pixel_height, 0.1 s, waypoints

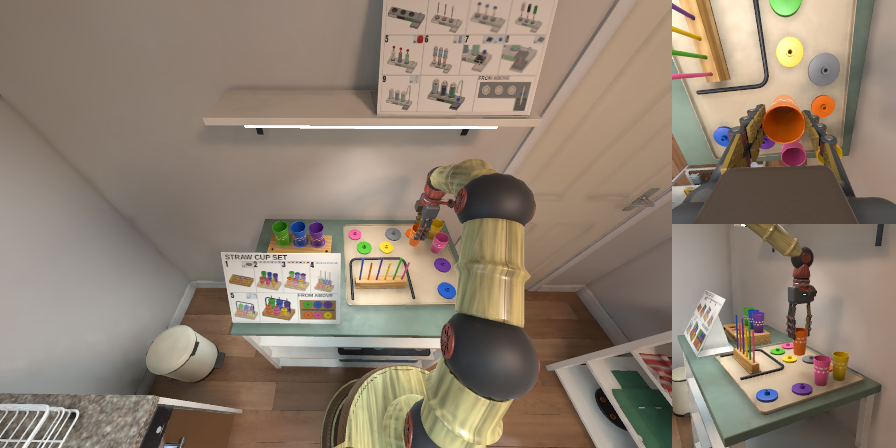R 358 747 629, 1 100 0, 4 0 100, 58. Base. Camera 916, 0 75 67, 100 0 0

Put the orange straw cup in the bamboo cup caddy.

R404228206500499500492 B500500500
